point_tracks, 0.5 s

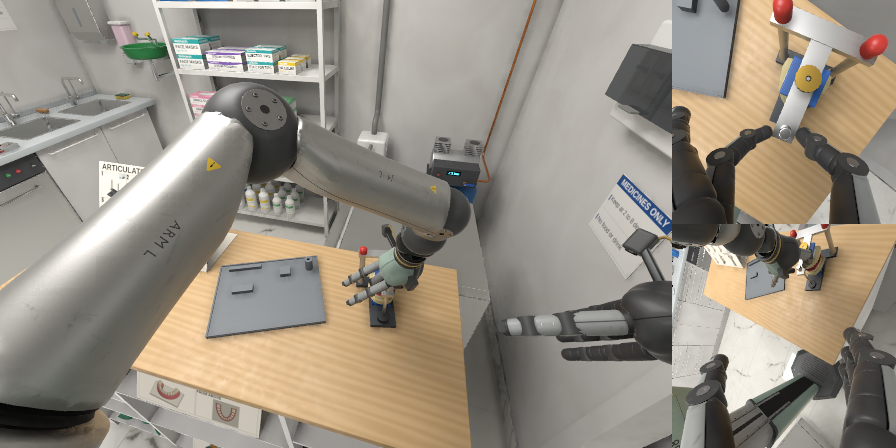R 261 135 360, -57 36 74, 82 26 51, 126, tips 0 -75 145, 23 74 147, 0 74 147, -23 74 147. L 124 146 684, -11 56 82, 96 -14 23, 26, tips 0 23 145, 23 -99 131, 0 -21 146, -23 -102 130. Base. Camera 695, 0 -78 -62
0: (685.4, 319.7, 0.272)
1: (514.7, 326.3, 0.323)
2: (568.5, 335.0, 0.397)
3: (0.000, -0.075, 0.145)
4: (0.023, 0.074, 0.147)
5: (0.000, 0.074, 0.147)
6: (-0.023, 0.074, 0.147)
10: (402.8, 261.6, 0.586)
11: (396.3, 283.0, 0.689)
12: (378.4, 286.5, 0.679)
13: (0.000, 0.023, 0.145)
14: (0.023, -0.099, 0.131)
15: (0.000, -0.021, 0.146)
16: (-0.023, -0.102, 0.130)
base: (0.000, 0.000, 0.000)

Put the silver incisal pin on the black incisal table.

0: (685.4, 319.6, 0.271)
1: (514.6, 326.3, 0.323)
2: (568.6, 335.1, 0.397)
10: (404.0, 256.0, 0.575)
11: (398.7, 278.3, 0.679)
12: (377.5, 282.5, 0.667)
13: (0.000, 0.028, 0.145)
14: (0.023, -0.102, 0.129)
15: (0.000, -0.026, 0.146)
